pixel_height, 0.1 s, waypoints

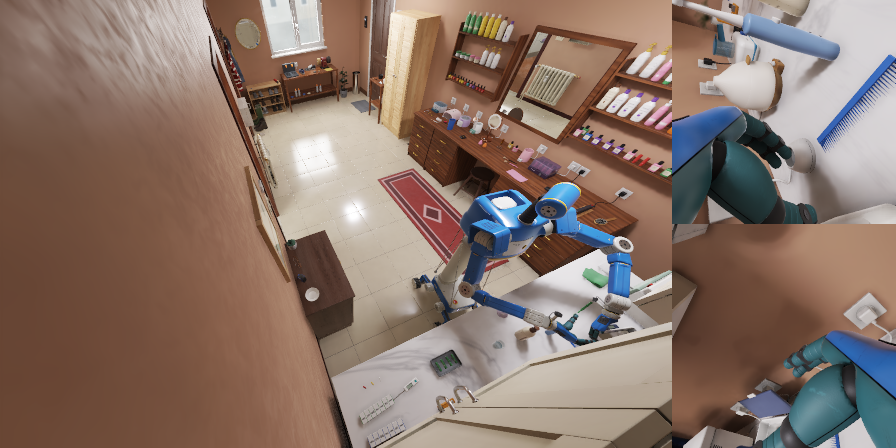R 1114 1224 289, 97 1 25, 23 31 -92, 96, tips 15 -12 123, 21 106 124, 4 106 125. L 1379 1452 310, 34 85 -41, 87 -12 47, 53, tips 15 -13 124, 21 -81 125, 4 -81 125. Base. Camera 1570, -5 77 63, 100 6 0

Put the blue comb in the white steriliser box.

R583328347500500500500 L580332088546522530499t500499500i500500500m500500500 B500500500
